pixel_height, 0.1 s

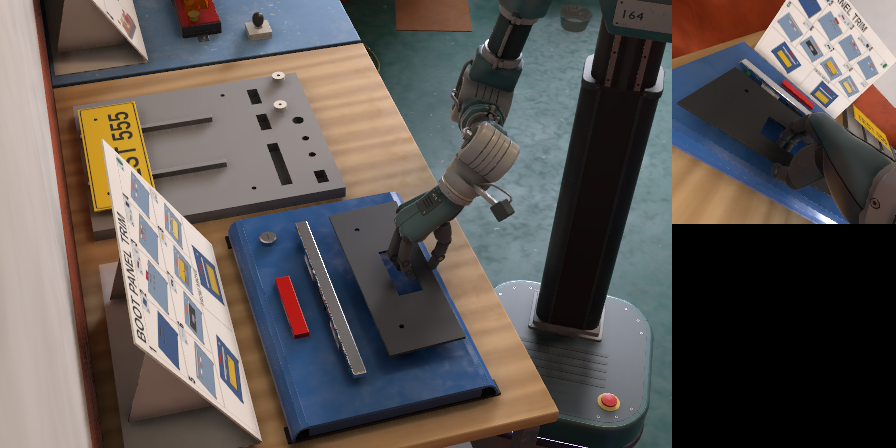R 146 1196 1188, 1 100 -1, -95 1 -30, 23, tips 15 27 124, 24 65 126, 6 65 125, -11 43 56, -22 42 51. Base. Camera 1271, 1 68 73, 100 -1 0

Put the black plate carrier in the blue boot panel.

R419267071500499501485t501515496i499492498m499492497r500500500l500500500 B500500500
